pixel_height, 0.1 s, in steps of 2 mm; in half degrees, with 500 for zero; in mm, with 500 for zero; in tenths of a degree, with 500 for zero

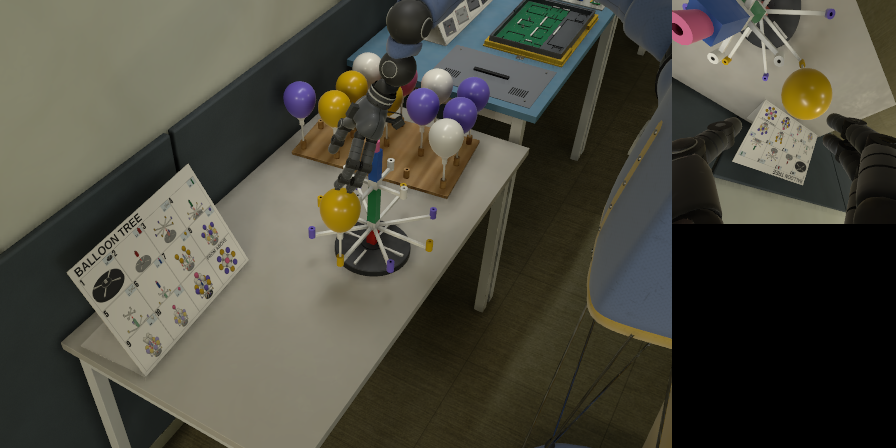R 4 1045 1365, -45 89 -7, 19 2 -98, 111, tips 0 -68 177, 15 66 178, -15 66 178. Base. Camera 2138, 0 67 74, 100 1 0

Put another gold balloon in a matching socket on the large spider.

R339150545500500500501t500500500i500500500m500500500 B500500500
